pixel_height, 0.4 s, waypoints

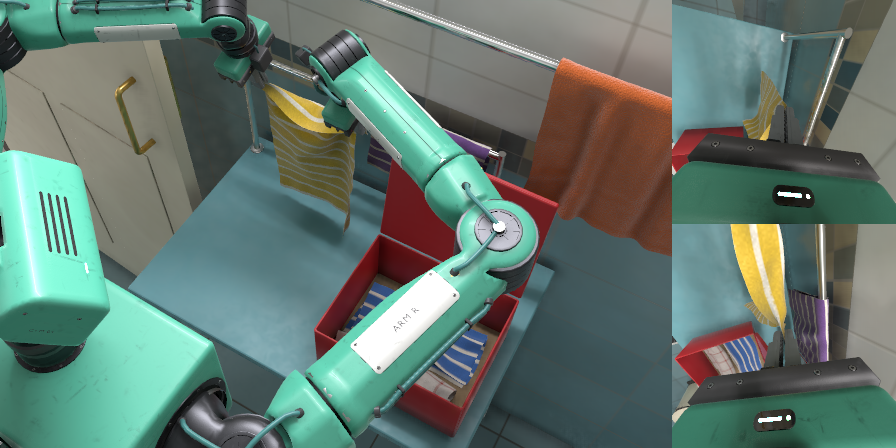R 29 971 889, 16 95 26, 51 -31 81, 4. L -154 973 1004, 16 95 26, 51 -30 81, 2. Base. Camera 1328, -1 82 57, 100 1 0

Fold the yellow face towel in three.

R360124357500500500502 L259079355500500500498 B500500500
